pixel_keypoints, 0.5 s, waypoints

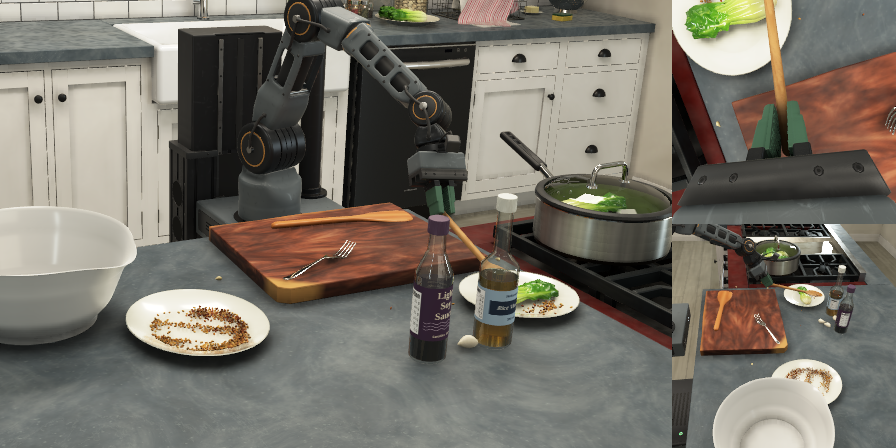R 195 -27 1926, 10 97 -24, -92 -1 -39, 11. Camera 1638, 5 -94 -33

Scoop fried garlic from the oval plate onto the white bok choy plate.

R615390505614481498606476498
